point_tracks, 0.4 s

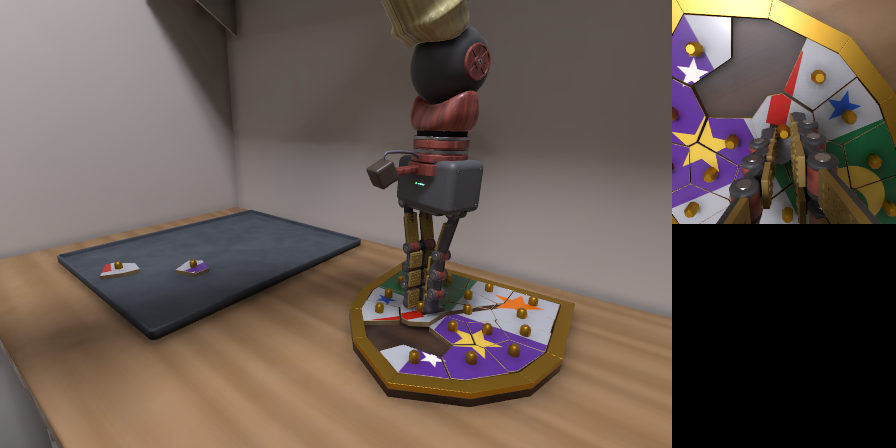R 118 94 457, -2 96 29, -49 -26 83, 11. Base. Camera 265, 1 -96 -29
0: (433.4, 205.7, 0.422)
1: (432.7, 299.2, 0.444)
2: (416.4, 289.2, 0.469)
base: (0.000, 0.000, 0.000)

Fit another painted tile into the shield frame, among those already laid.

0: (433.1, 210.0, 0.424)
1: (429.4, 301.0, 0.451)
2: (418.8, 294.3, 0.467)
